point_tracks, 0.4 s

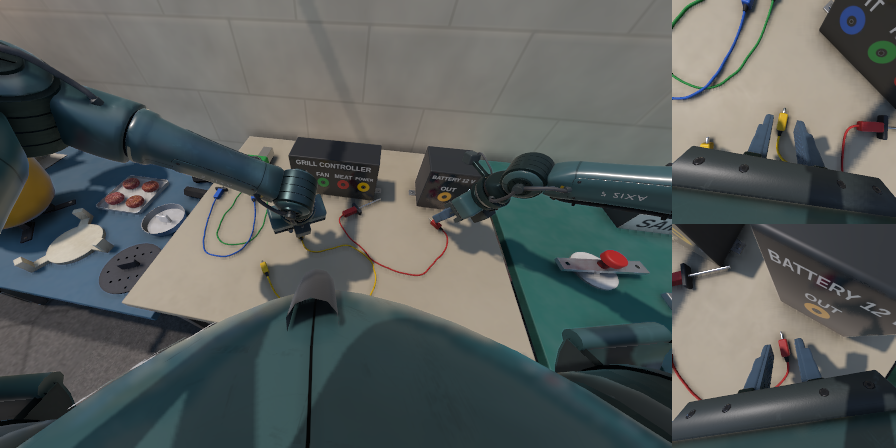R 278 -24 578, -24 28 93, 84 -42 34, 30. L -94 4 557, -15 26 96, 93 -28 22, 30. Base. Head -4 52. Camera 488, 0 -62 -79
0: (482.0, 195.2, 0.466)
1: (435.9, 217.7, 0.569)
2: (449.1, 209.8, 0.587)
10: (296.3, 209.5, 0.442)
11: (306.9, 221.8, 0.562)
12: (287.5, 227.4, 0.551)
base: (0.000, 0.000, 0.000)
head: (-0.074, 0.904)

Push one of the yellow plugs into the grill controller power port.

0: (481.9, 195.0, 0.466)
1: (435.7, 217.5, 0.569)
2: (449.0, 209.6, 0.586)
10: (296.6, 211.0, 0.447)
11: (307.1, 222.8, 0.567)
12: (287.8, 228.5, 0.556)
